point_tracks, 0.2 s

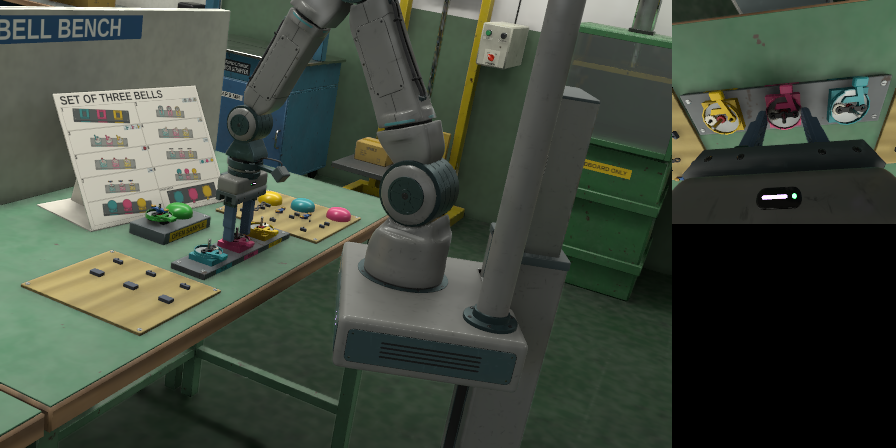R -198 15 1582, -15 93 32, -45 23 -86, 49. Base. Camera 595, 15 -93 -32
0: (242.9, 173.1, 1.543)
1: (245.5, 226.4, 1.612)
2: (226.2, 234.5, 1.552)
base: (0.000, 0.000, 0.000)

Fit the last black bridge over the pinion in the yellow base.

0: (243.9, 165.1, 1.539)
1: (246.3, 218.9, 1.608)
2: (227.3, 226.8, 1.548)
